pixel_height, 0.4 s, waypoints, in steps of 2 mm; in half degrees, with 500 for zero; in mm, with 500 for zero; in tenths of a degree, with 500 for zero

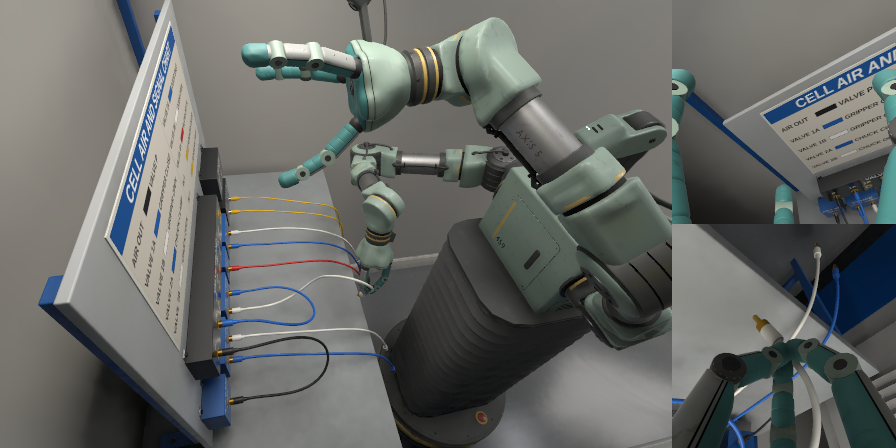R 145 763 478, -2 96 -29, 43 -26 -87, 0, tips 0 -1 146, 6 5 148, -8 3 147. L -54 196 348, -96 17 -21, -21 0 98, 142, tips 0 82 147, 71 -41 147, -71 -41 147. Base. Camera 1732, 6 74 67, 100 -8 0

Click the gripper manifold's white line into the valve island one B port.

R353277514513479532563t500535469i456473446m543476451 L272105768500500500500
